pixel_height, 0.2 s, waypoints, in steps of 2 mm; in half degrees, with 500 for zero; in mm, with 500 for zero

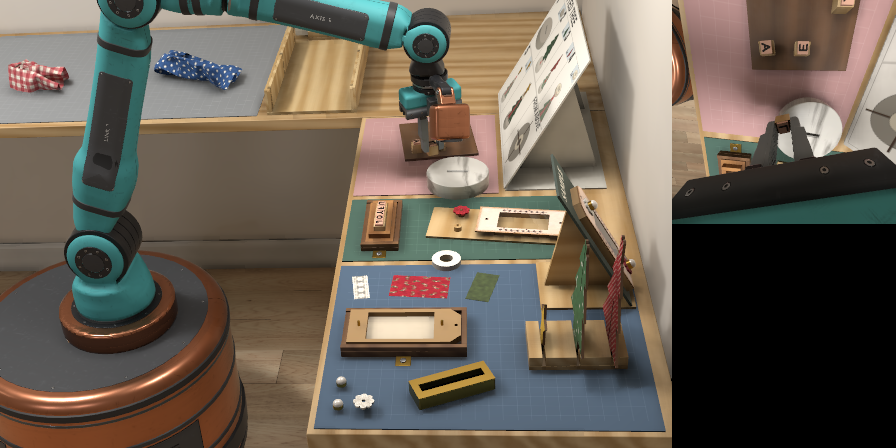R 105 986 1848, 1 100 1, 96 -1 26, 19. Camera 1862, -4 53 85, 100 8 0

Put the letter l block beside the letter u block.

R408159439499473500481
